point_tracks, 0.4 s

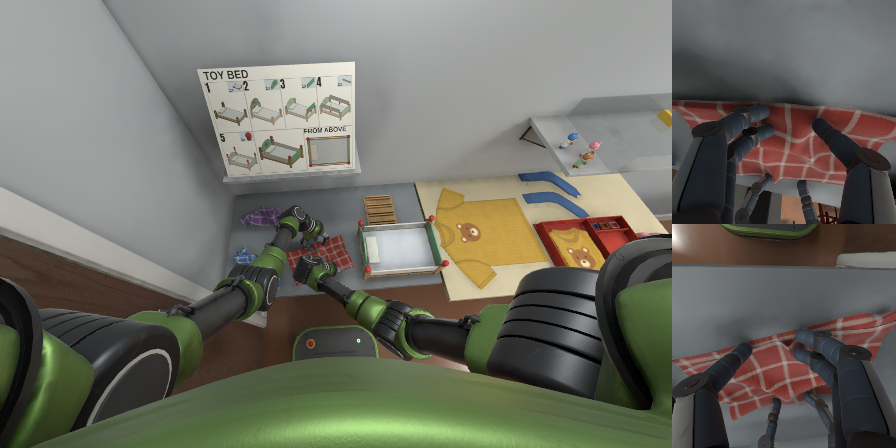R -52 208 1005, -11 31 94, -98 14 -16, 47, tips 0 -45 145, 12 21 147, -12 18 147. L -94 95 1065, -1 60 80, 95 -24 20, 44, tips 0 41 146, 12 -24 147, -12 -17 147. Base. Camera 1004, 0 -47 -88
0: (324.5, 269.2, 0.892)
1: (330.3, 271.5, 1.010)
2: (314.5, 274.3, 1.000)
3: (0.000, -0.045, 0.145)
4: (0.012, 0.021, 0.147)
5: (-0.012, 0.018, 0.147)
10: (312.1, 228.7, 0.970)
11: (320.8, 242.7, 1.072)
12: (306.7, 246.5, 1.059)
13: (0.000, 0.041, 0.146)
14: (0.012, -0.024, 0.147)
15: (-0.012, -0.017, 0.147)
base: (0.000, 0.000, 0.000)

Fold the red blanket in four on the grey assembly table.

0: (325.4, 267.6, 0.897)
1: (329.0, 270.5, 1.015)
2: (315.3, 272.8, 1.003)
3: (0.000, -0.044, 0.146)
4: (0.012, 0.012, 0.147)
5: (-0.012, 0.010, 0.147)
10: (313.0, 229.2, 0.973)
11: (319.7, 243.6, 1.074)
12: (307.6, 246.7, 1.062)
13: (0.000, 0.040, 0.146)
14: (0.012, -0.015, 0.147)
15: (-0.012, -0.009, 0.147)
